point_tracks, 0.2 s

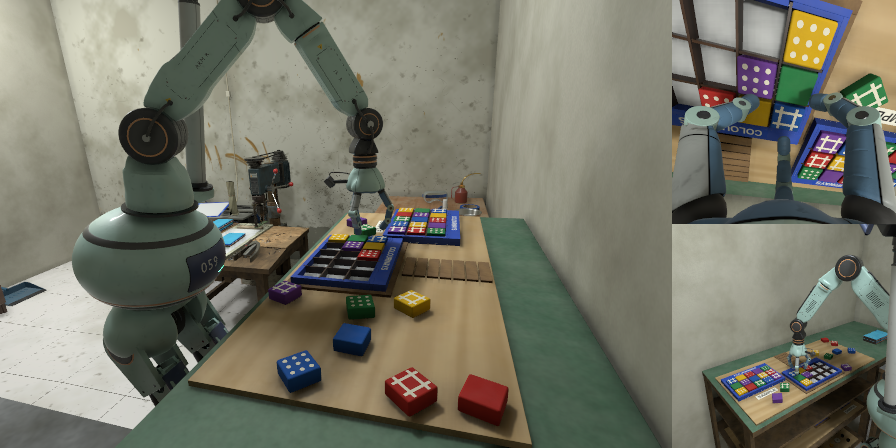R 78 3 973, 4 96 28, 56 -26 79, 65, tips 0 -40 147, 35 20 147, -35 20 146. Base. Camera 366, -5 -96 -29
0: (364.4, 177.6, 0.940)
1: (356.9, 228.4, 0.940)
2: (373.4, 219.9, 1.007)
3: (0.000, -0.040, 0.147)
4: (0.035, 0.020, 0.147)
5: (-0.035, 0.020, 0.146)
base: (0.000, 0.000, 0.000)

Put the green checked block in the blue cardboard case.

0: (363.8, 174.7, 0.986)
1: (354.7, 222.7, 0.991)
2: (374.3, 215.5, 1.050)
